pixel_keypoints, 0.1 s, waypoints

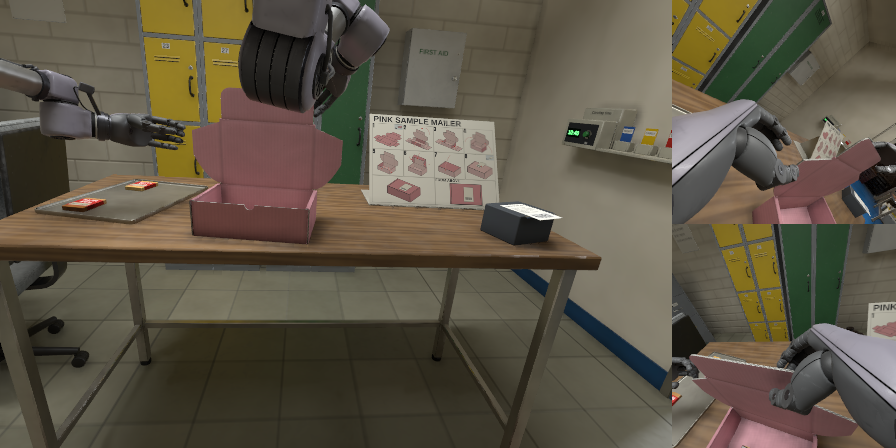R -89 -285 817, -73 64 25, 4 -32 95, 30, tips 15 25 124, 22 69 125, 5 69 126, -13 70 121, -33 70 109. L -392 -228 850, 98 20 3, -4 33 -94, 30, tips 15 -25 124, 22 -69 125, 5 -70 125, -13 -70 122, -33 -71 109. Base. Camera 1097, 6 -94 -33

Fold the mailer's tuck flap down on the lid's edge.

R498260499460317504463318496t500503500i500496500m500495500r500497500l501496500 L291343500335360504343358496t500500500i500499500m500500500r500499500l500500500 B500500500
